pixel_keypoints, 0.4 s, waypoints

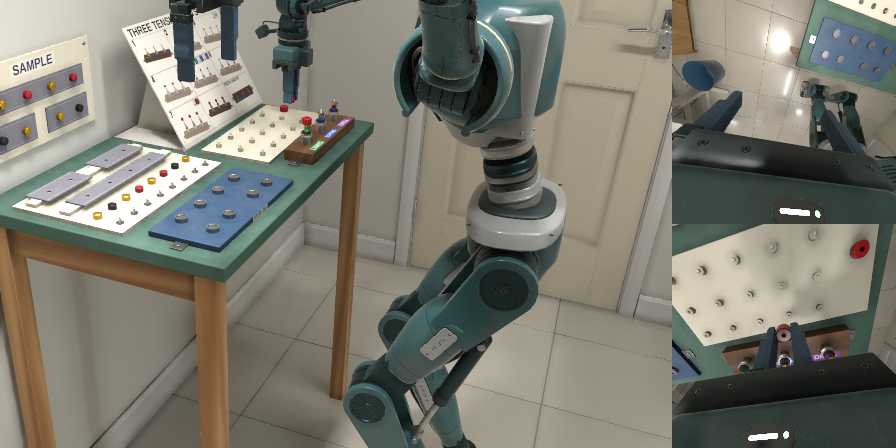R -104 -292 1694, -6 89 46, 34 -41 85, 19. L -168 -215 978, -5 89 45, 32 -42 85, 110. Base. Camera 1466, 5 -89 -45

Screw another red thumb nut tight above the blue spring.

R485232475480315477485309474 L370127500 B500500500
